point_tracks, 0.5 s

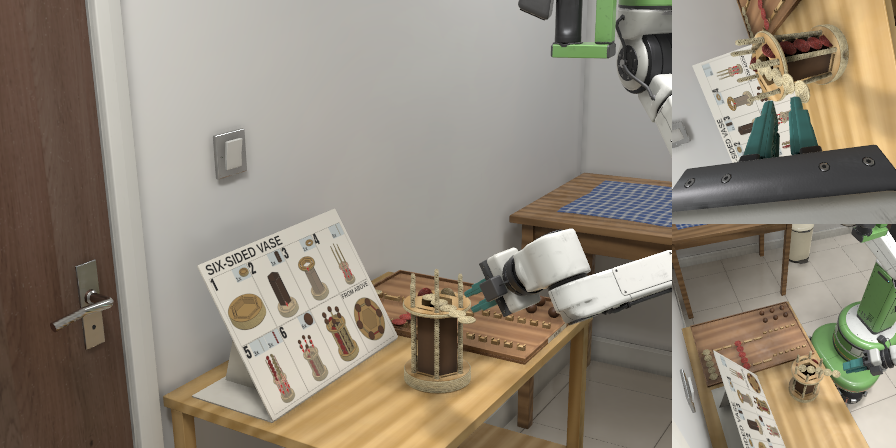R 241 127 1554, -40 34 85, 40 90 -18, 17. Base. Camera 774, -3 -96 -28
0: (517.1, 276.7, 1.452)
1: (472.3, 287.7, 1.557)
2: (481.5, 307.5, 1.551)
base: (0.000, 0.000, 0.000)

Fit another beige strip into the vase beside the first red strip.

0: (516.8, 297.0, 1.439)
1: (476.9, 298.1, 1.551)
2: (482.4, 319.3, 1.545)
